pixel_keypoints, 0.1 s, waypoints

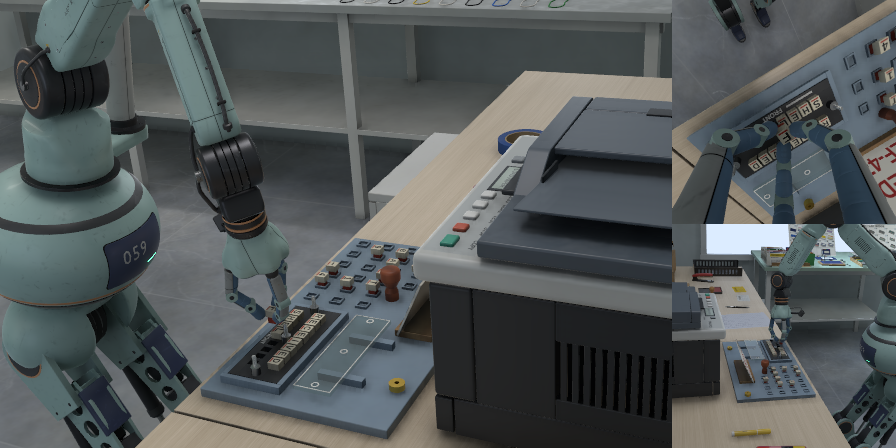R -95 123 1496, 18 80 58, 98 -20 -3, 17, tips 0 -17 147, 14 8 146, -14 8 147. Base. Camera 811, -9 -90 -42

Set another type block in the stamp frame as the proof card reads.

R413550497426648497440642498t500505498i494496497m507495497 B500500501
